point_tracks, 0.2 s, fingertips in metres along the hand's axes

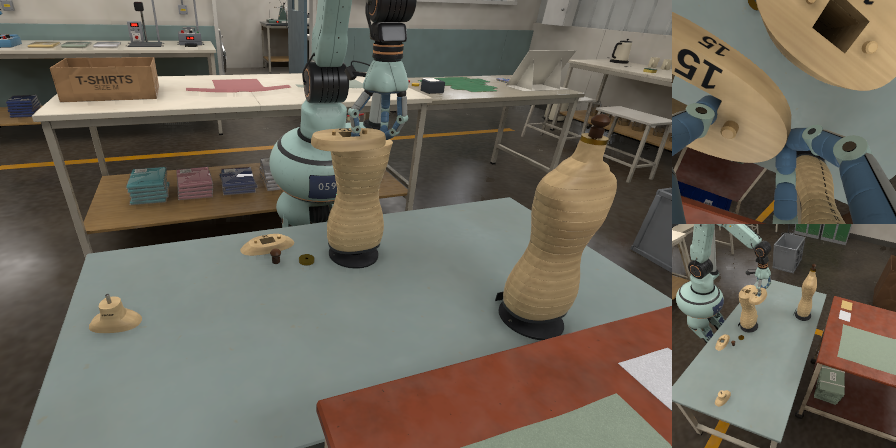R 101 -195 874, -1 87 50, 93 -18 32, 39, tips 0 -63 146, 7 6 144, -8 6 144. Base. Camera 635, 3 -87 -49
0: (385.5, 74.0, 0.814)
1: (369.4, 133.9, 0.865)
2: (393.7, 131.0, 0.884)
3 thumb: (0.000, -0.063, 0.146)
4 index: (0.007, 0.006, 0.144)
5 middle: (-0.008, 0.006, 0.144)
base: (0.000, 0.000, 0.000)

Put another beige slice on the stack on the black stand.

0: (385.7, 72.9, 0.816)
1: (372.6, 132.4, 0.869)
2: (390.8, 130.4, 0.883)
3 thumb: (0.000, -0.032, 0.143)
4 index: (-0.001, -0.013, 0.134)
5 middle: (-0.002, -0.012, 0.136)
base: (-0.042, 0.027, 0.002)
